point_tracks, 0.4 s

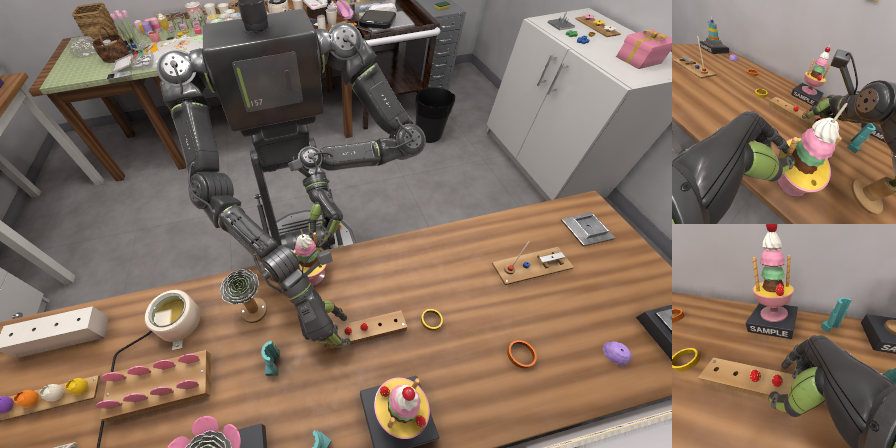R 20 247 786, 59 44 68, 13 78 -61, 26, tips 15 18 124, 15 75 125, 7 43 74, -10 40 66, -21 39 59. L -50 46 881, -33 94 8, -88 -34 34, 0, tips 16 -37 124, 17 -55 126, 7 -45 63, -10 -43 56, -22 -42 51. Base. Camera 820, -6 -62 -79
0: (310.7, 315.1, 0.705)
1: (341.9, 318.6, 0.800)
2: (344.7, 337.5, 0.772)
3: (0.015, 0.018, 0.124)
4: (0.015, 0.075, 0.125)
5: (0.007, 0.043, 0.074)
6: (-0.010, 0.040, 0.066)
7: (-0.021, 0.039, 0.059)
10: (330.9, 197.5, 0.871)
11: (312.9, 239.2, 0.885)
12: (319.4, 241.8, 0.878)
13: (0.016, -0.037, 0.124)
14: (0.017, -0.055, 0.126)
15: (0.007, -0.045, 0.063)
16: (-0.010, -0.043, 0.056)
17: (-0.022, -0.042, 0.051)
base: (0.000, 0.000, 0.000)

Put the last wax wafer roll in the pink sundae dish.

7: (-0.022, 0.039, 0.058)
10: (330.6, 197.8, 0.872)
11: (312.7, 239.5, 0.886)
12: (319.2, 242.1, 0.879)
13: (0.018, -0.046, 0.122)
14: (0.018, -0.047, 0.123)
15: (0.007, -0.044, 0.062)
